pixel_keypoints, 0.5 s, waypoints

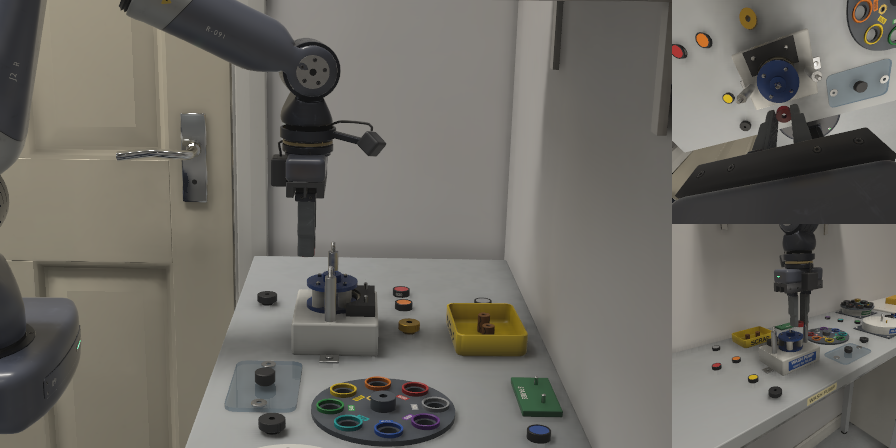R -38 25 1291, -2 97 26, -2 26 -97, 21. Camera 1340, 1 -97 -26

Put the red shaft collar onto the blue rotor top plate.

R497401501496532498495544504
